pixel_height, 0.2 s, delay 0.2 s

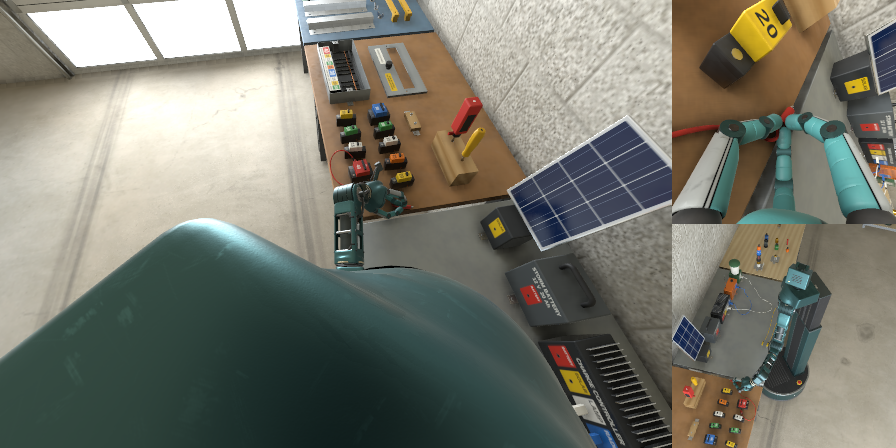R 208 703 407, 85 53 1, 28 -43 -86, 6, tips 0 -12 152, 10 6 151, -9 5 152. Base. Head 41 64. Camera 720, 0 90 44, 100 0 0

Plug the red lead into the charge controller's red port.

R399204020500500500494t500503499i497499498m505497498 B500500500
